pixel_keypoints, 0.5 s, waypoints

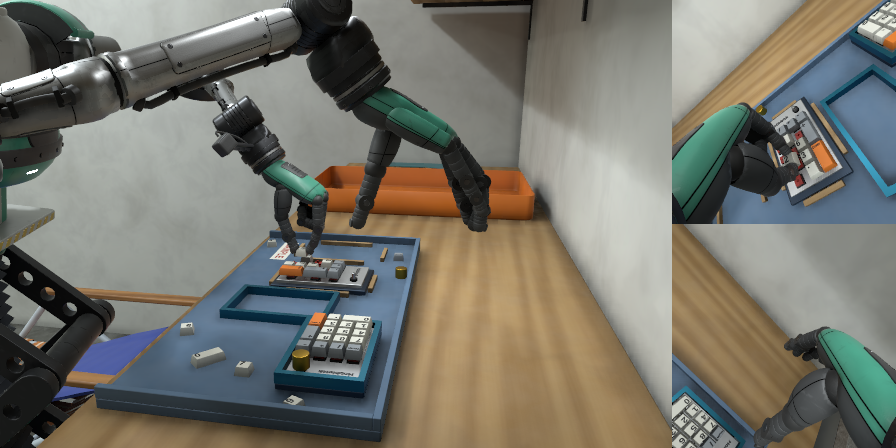R 82 -8 599, 0 96 27, 100 -2 4, 96, tips 15 -12 123, 21 106 124, 4 106 125, -13 107 122, -28 104 102. L -53 35 922, 1 97 26, -97 -5 22, 2, tips 15 -34 124, 16 -59 125, 6 -45 63, -10 -43 56, -22 -42 51. Base. Camera 347, -1 -96 -27

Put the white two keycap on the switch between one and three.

R582310500t500500500 L465423502462533502473533504t501486495i502513495m500500500r500499500l501501500
